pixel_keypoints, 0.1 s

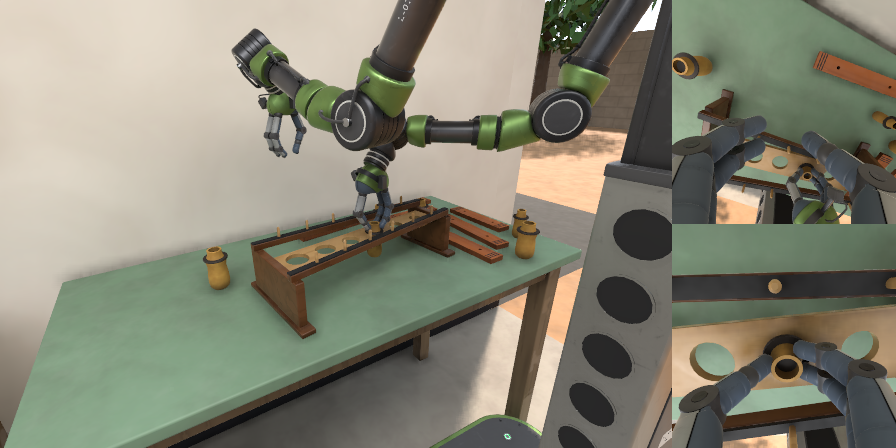R 95 -1 910, 6 93 37, 82 -26 52, 18, tips 0 -17 146, 12 17 146, -12 19 147. L -123 -193 918, 5 93 38, 67 -31 68, 32, tips 0 25 146, 12 -24 147, -12 -24 147. Base. Camera 475, -4 -92 -38

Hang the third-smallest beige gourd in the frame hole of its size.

R535431500532501504539497496t500501500i500500500m500499499 L447314500458385497445390503t500501499i500500499m500500499
